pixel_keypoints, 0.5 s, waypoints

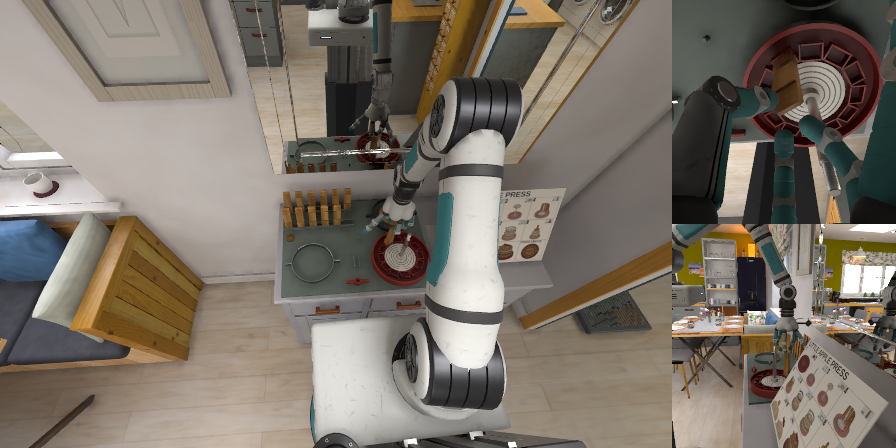R 206 3 1013, 0 56 83, 58 68 -45, 28, tips 0 -22 146, 101 -32 138, 13 17 146, -13 18 146, -104 -33 137. Base. Camera 1017, 0 -55 -83

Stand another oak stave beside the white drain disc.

R544452501533481497548488506t500499500i511496491m501502500r500500501l491497493 B500500500
